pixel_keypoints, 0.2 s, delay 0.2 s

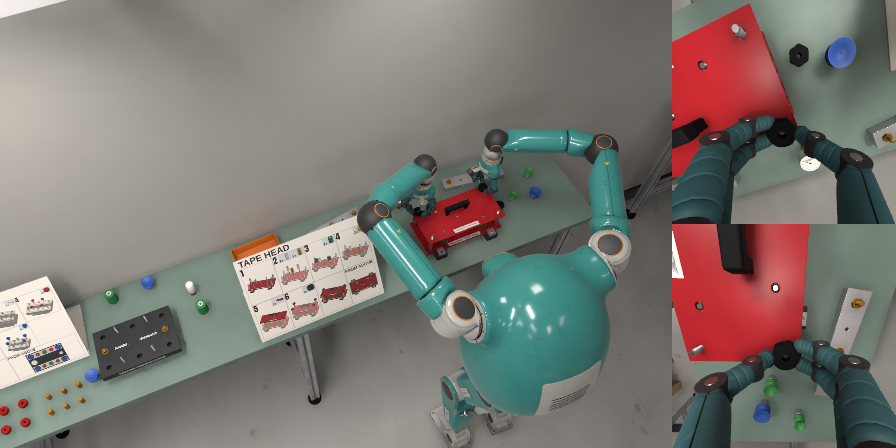R 498 -126 2057, 3 55 83, -45 -74 50, 20, tips 0 -19 144, 12 19 146, -12 18 146. L 270 -44 2014, 2 55 84, -100 -1 4, 20, tips 0 19 144, 12 -18 146, -12 -19 146. Base. Camera 2639, -4 -55 -83

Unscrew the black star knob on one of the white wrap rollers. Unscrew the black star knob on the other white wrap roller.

R653408499650444503642440496t500538474i500467483m500466482 L584446499577482497583476501t500460473i500534482m500535482 B500500500
